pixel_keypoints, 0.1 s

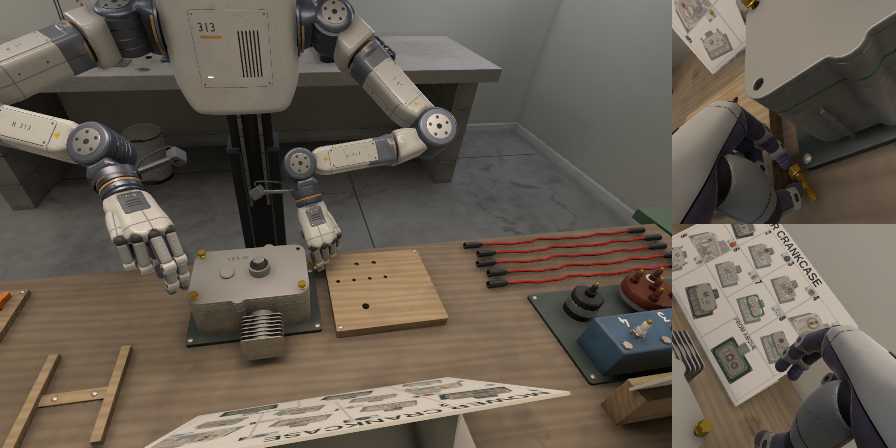R -258 81 545, 12 95 30, 67 14 -73, 57, tips 15 10 124, 24 83 125, 7 83 126, -10 40 66, -22 39 60. L -42 88 809, 6 77 64, -39 -57 73, 7, tips 15 -31 123, 16 -62 125, 7 -43 68, -10 -41 60, -21 -40 55. Base. Camera 604, 3 -77 -63

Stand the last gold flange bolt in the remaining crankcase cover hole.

R311465500325568503342588497t500500500i500500500m500501499r500501499l500500499 L474493506478549503482558510t499498501i499501500m500500507r500501506l500501505 B500500500
